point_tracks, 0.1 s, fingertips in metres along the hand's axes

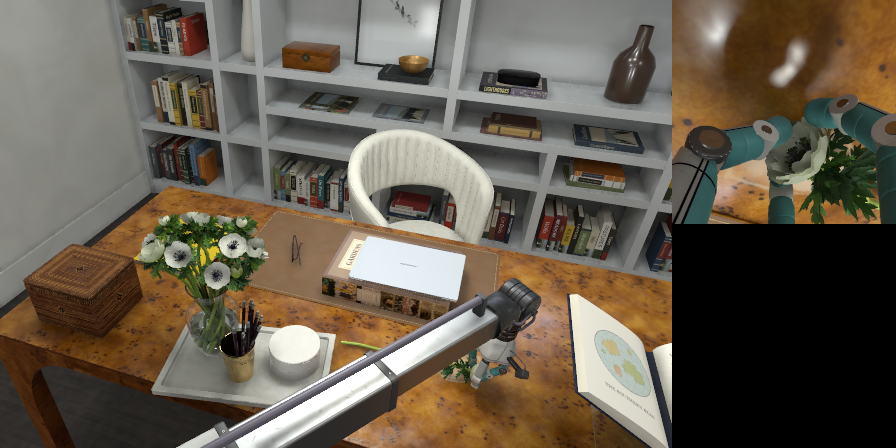R 343 361 1194, -16 82 55, -98 -21 3, 20, tips 0 -3 144, 22 11 145, -25 11 146. Camera 978, 2 -84 -55
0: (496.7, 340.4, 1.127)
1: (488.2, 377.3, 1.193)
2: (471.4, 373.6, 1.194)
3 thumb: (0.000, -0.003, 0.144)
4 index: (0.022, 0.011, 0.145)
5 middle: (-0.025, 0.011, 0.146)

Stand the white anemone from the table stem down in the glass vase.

0: (496.7, 340.6, 1.127)
1: (485.8, 376.8, 1.193)
2: (473.8, 374.2, 1.194)
3 thumb: (0.000, 0.001, 0.142)
4 index: (0.017, 0.008, 0.143)
5 middle: (-0.016, 0.008, 0.143)
